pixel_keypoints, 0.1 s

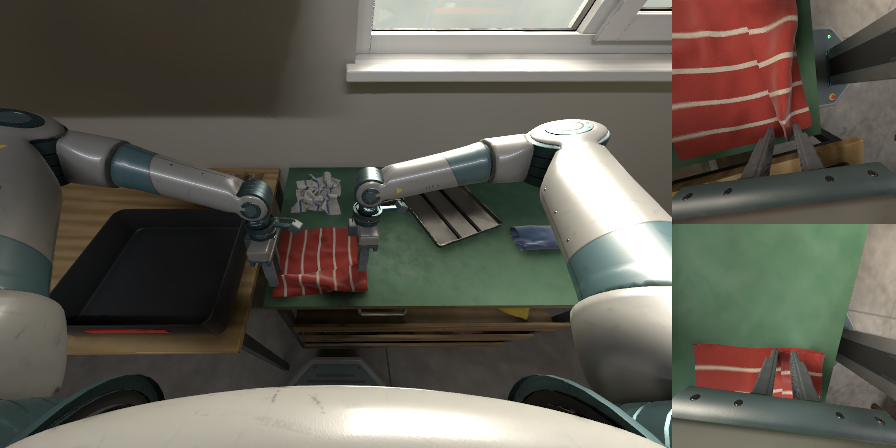R 77 116 664, 1 76 65, 0 65 -76, 22. L -173 148 640, 0 77 64, 1 64 -77, 34. Base. Head 0 52. Camera 616, 0 -61 -79

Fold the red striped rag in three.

R528511501524549501525565500 L431530505437588500441562509 B500500500 E501500
